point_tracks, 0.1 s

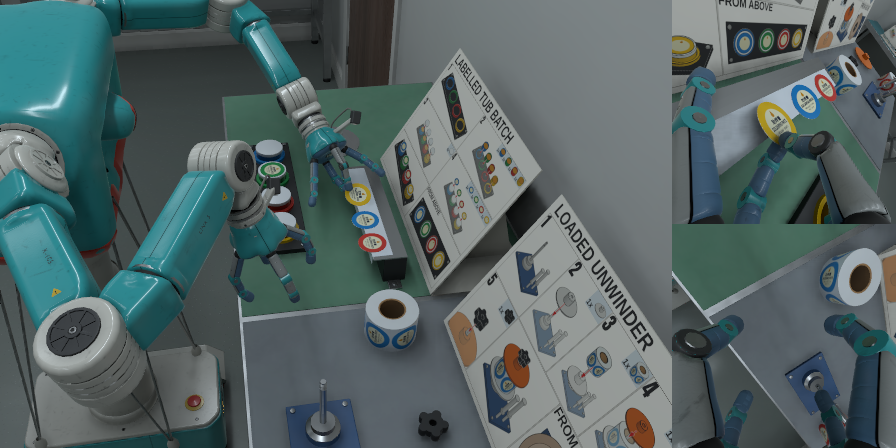R -86 79 1014, 30 72 62, 45 47 -76, 93, tips 0 -53 123, 53 0 123, 0 53 123, -53 0 123. L 23 -72 1310, 48 86 -20, 22 -34 -92, 0, tips 0 3 121, 78 0 121, 0 -4 122, -81 0 120. Base. Camera 883, 2 -75 -66
0: (248.3, 217.4, 0.939)
1: (264.5, 256.3, 1.056)
2: (293.3, 295.5, 0.971)
3: (0.000, -0.053, 0.123)
4: (0.053, 0.000, 0.123)
5: (0.000, 0.053, 0.123)
6: (-0.053, 0.000, 0.123)
10: (317.9, 135.6, 1.335)
11: (348.0, 184.3, 1.301)
12: (345.6, 188.2, 1.320)
13: (0.000, 0.003, 0.121)
14: (0.078, 0.000, 0.121)
15: (0.000, -0.004, 0.122)
16: (-0.081, 0.000, 0.120)
base: (0.000, 0.000, 0.000)

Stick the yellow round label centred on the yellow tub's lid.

0: (248.3, 217.4, 0.939)
1: (264.5, 256.2, 1.057)
2: (293.4, 295.5, 0.971)
4: (0.054, 0.000, 0.123)
6: (-0.054, 0.000, 0.123)
10: (313.0, 134.5, 1.328)
11: (342.6, 184.0, 1.296)
12: (340.1, 187.9, 1.314)
13: (0.000, -0.026, 0.093)
15: (0.000, 0.036, 0.071)
16: (-0.085, 0.000, 0.117)
